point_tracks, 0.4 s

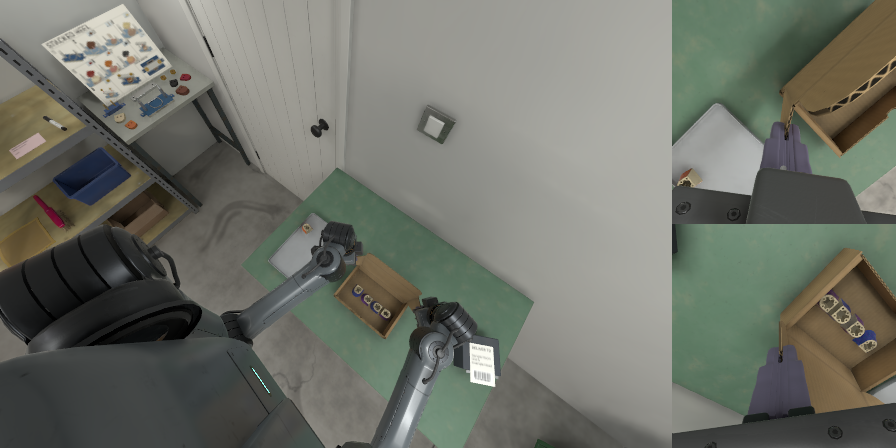R 262 267 753, -2 23 97, -97 22 -7, 2. L 56 109 821, 23 38 90, -5 93 -38, 2. Base. Camera 986, 0 -39 -92
0: (437.1, 315.6, 0.637)
1: (423.8, 309.3, 0.754)
2: (417.0, 311.0, 0.753)
10: (344.6, 245.2, 0.713)
11: (351.6, 259.1, 0.816)
12: (351.8, 252.6, 0.825)
base: (0.000, 0.000, 0.000)

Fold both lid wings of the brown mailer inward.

0: (429.1, 317.6, 0.636)
1: (419.3, 311.4, 0.753)
2: (412.6, 310.9, 0.754)
10: (344.3, 253.2, 0.705)
11: (352.5, 262.9, 0.812)
12: (350.9, 257.1, 0.820)
